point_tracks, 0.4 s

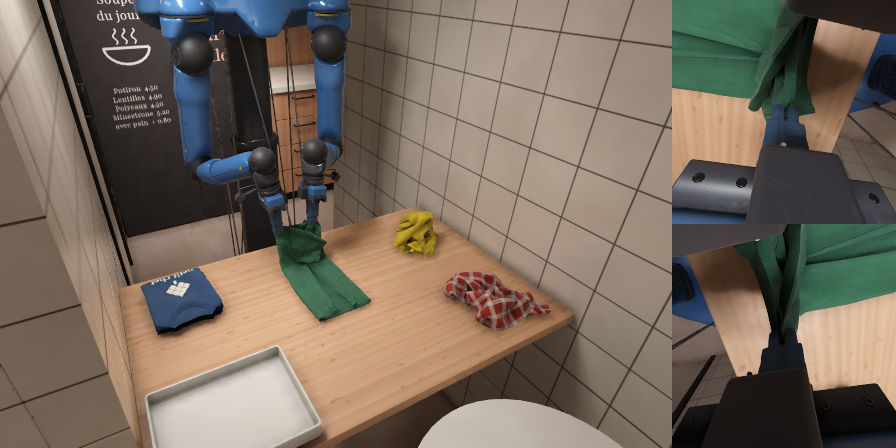R -179 15 1298, 13 87 48, 47 37 -80, 4. L -76 -14 1344, -6 92 39, -48 -37 80, 3. Base. Camera 829, 1 -86 -52
0: (268.9, 192.6, 1.240)
1: (275.5, 226.2, 1.307)
2: (278.3, 229.2, 1.288)
10: (312.4, 182.8, 1.298)
11: (309.5, 217.5, 1.354)
12: (312.6, 220.1, 1.335)
base: (0.000, 0.000, 0.000)

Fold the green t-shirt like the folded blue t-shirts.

0: (276.9, 194.9, 1.196)
1: (284.1, 230.5, 1.259)
2: (286.6, 232.9, 1.242)
10: (321.4, 184.7, 1.254)
11: (318.6, 221.0, 1.307)
12: (321.9, 223.5, 1.289)
